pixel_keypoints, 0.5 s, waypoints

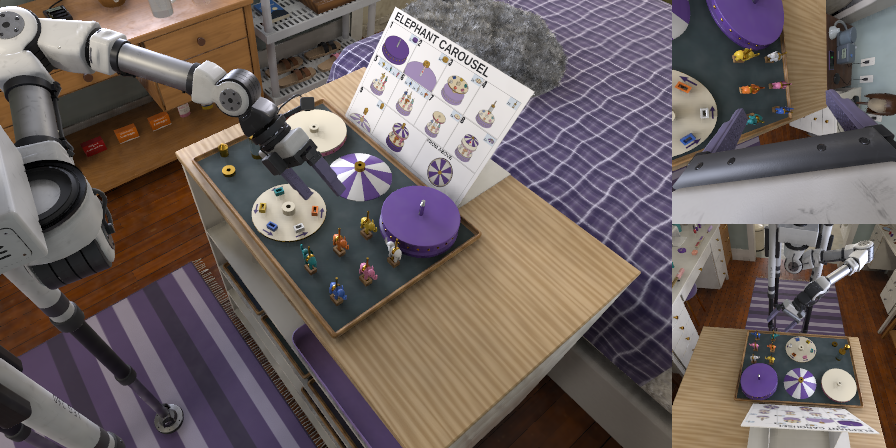R -28 -62 885, 61 70 36, 52 -1 -85, 110. Base. Camera 858, 0 -62 -79

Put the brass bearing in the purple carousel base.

R388332600395379619442391686 B500500500
